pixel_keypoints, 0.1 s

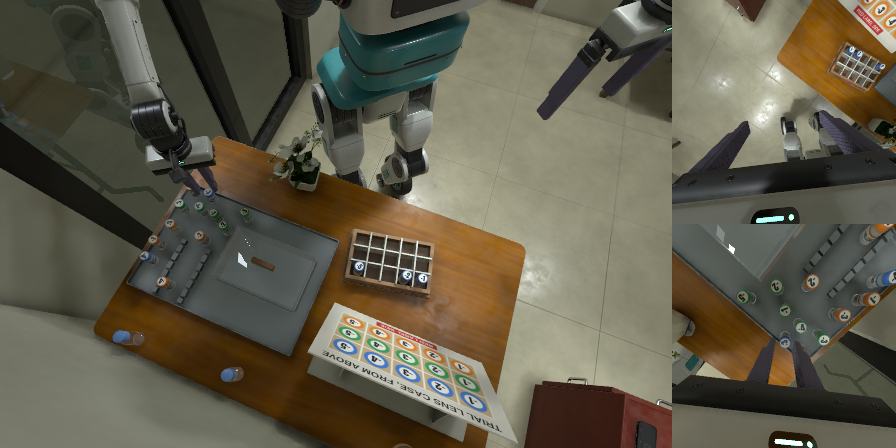R -326 -92 864, 0 37 93, -98 19 -7, 32. L 421 -217 598, -1 37 93, -93 35 -15, 128. Base. Camera 852, 1 -37 -93

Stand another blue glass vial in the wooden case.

R351406504380442504359447503 L797222501 B500500500
